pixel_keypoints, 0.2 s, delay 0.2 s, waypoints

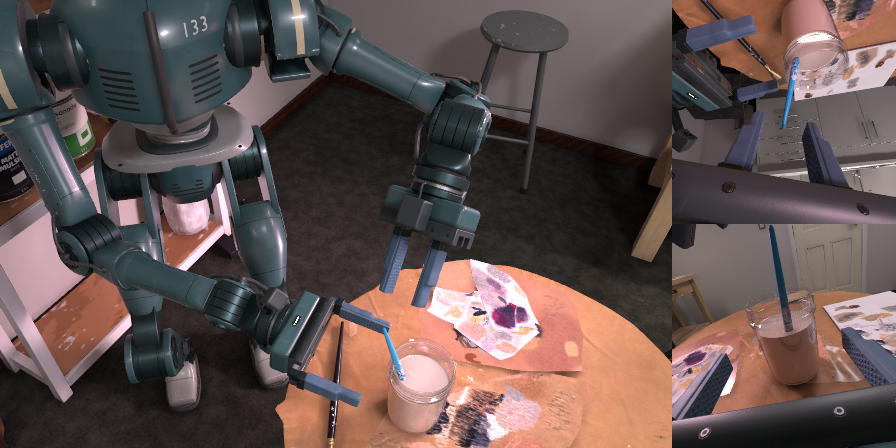R 42 184 777, 92 33 -20, -37 63 -68, 110. L 85 82 713, -30 95 7, 72 28 -63, 40. Camera 746, 1 -73 -68

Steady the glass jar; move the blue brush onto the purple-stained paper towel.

R478674492573669492544785491 L593484500582634499544608499
